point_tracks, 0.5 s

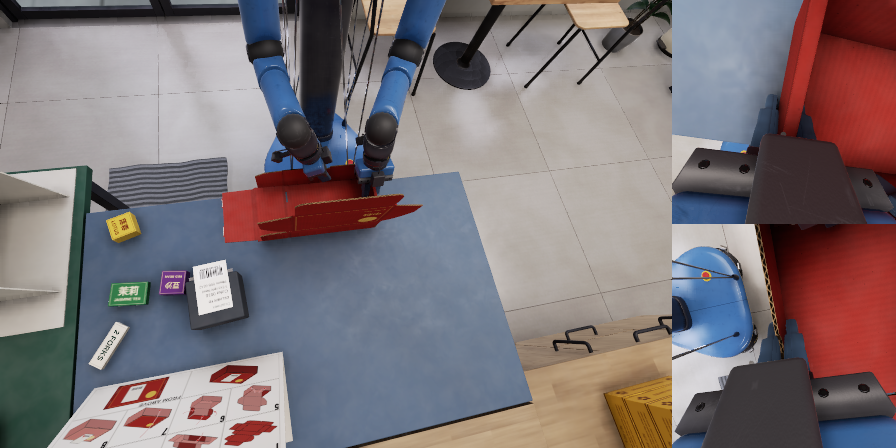R -32 -140 897, 28 29 92, 17 92 -35, 7. L 97 -83 906, -5 63 78, -98 13 -16, 17. Base. Camera 843, 11 -31 -94
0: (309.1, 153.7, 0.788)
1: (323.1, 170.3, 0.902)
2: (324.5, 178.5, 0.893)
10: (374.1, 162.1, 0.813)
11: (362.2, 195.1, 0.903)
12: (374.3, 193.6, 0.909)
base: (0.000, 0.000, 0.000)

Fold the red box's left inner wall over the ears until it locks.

0: (308.5, 155.3, 0.793)
1: (322.6, 171.8, 0.907)
2: (323.7, 177.9, 0.900)
10: (373.3, 164.1, 0.822)
11: (361.6, 196.5, 0.912)
12: (373.6, 195.0, 0.918)
